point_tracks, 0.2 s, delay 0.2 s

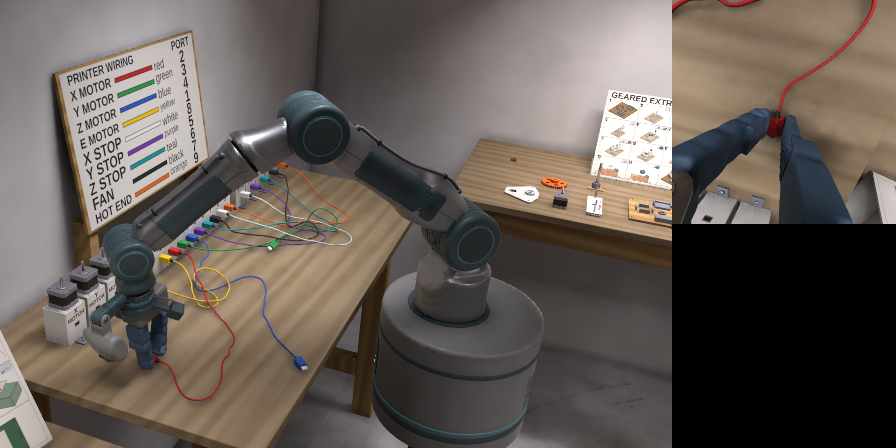R -353 254 1359, -1 83 55, -43 49 -76, 19. Base. Camera 1701, 7 -90 -43
0: (137.8, 309.6, 1.293)
1: (152.8, 352.5, 1.374)
2: (139.9, 365.5, 1.345)
base: (0.000, 0.000, 0.000)

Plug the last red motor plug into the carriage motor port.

0: (139.1, 310.6, 1.297)
1: (154.1, 353.3, 1.378)
2: (141.2, 366.3, 1.348)
